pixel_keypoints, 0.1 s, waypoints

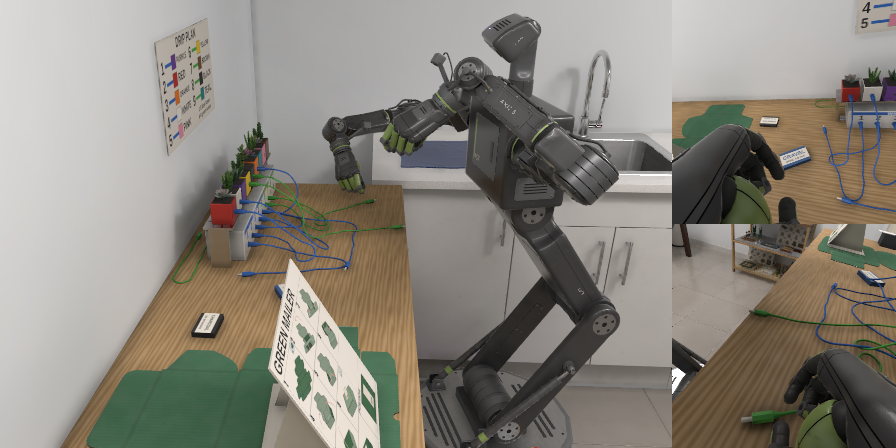R 87 -99 1985, 43 83 34, -6 41 -91, 9, tips 17 30 106, 18 64 107, 6 44 74, -10 40 66, -22 39 59. L 140 -157 1381, -17 67 73, 91 -17 37, 9, tips 17 -30 107, 18 -64 108, 6 -43 74, -10 -40 66, -21 -39 60. Base. Camera 764, -1 -91 -41

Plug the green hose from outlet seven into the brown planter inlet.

R512403501529451503527457498t500498500i499500500m500500500r500499500l500500501 L577325500568391499558392501t500500500i500500500m499500500r500500500l500500500 B500500500
